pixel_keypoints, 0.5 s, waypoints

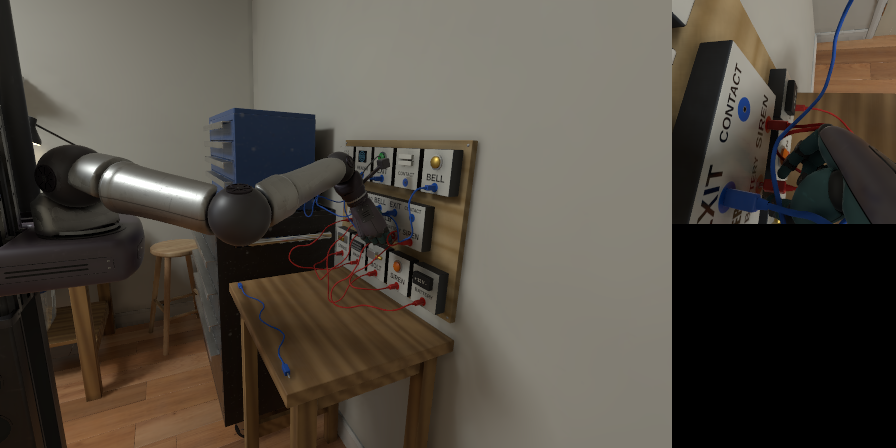R 138 33 920, 40 47 79, 30 75 -59, 10, tips 16 29 124, 16 64 125, 7 44 70, -10 41 62, -22 40 56. Base. Camera 456, 4 -97 -23

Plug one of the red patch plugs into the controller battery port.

R531489491541510497548526492t499500500i498504500m499500503r500500503l501500503 B500500500
